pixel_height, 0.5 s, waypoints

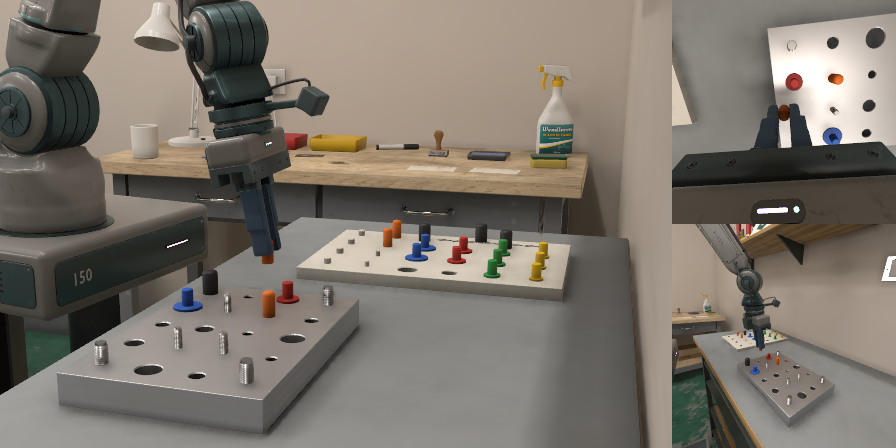R -77 226 925, 17 98 -5, -31 1 -95, 12. Camera 315, 0 22 98, 100 0 0

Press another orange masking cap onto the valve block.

R225259086499500501488
